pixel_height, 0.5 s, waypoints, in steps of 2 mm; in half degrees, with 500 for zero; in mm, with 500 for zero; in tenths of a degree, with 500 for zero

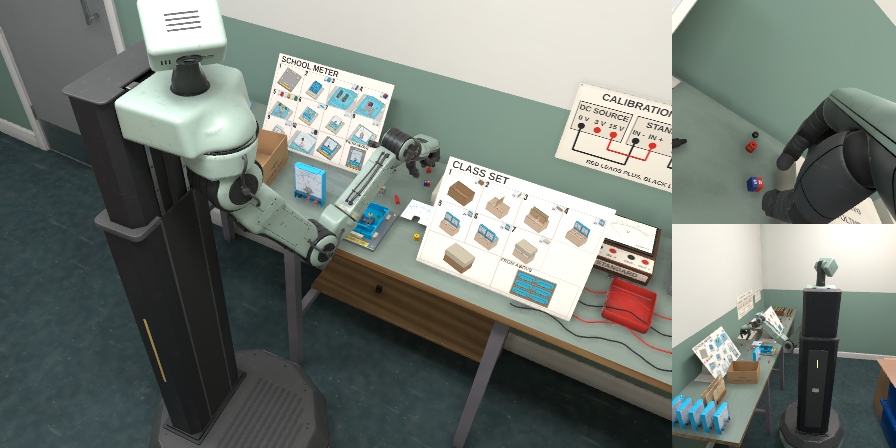R 283 1052 1383, 19 97 18, 58 -26 77, 13, tips 19 33 149, 21 79 150, 8 52 90, -13 48 79. Base. Camera 1947, 2 68 73, 100 -2 0

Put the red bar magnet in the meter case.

R428162445469442503501t500500500i500500500m500500499r500500500 B500500500
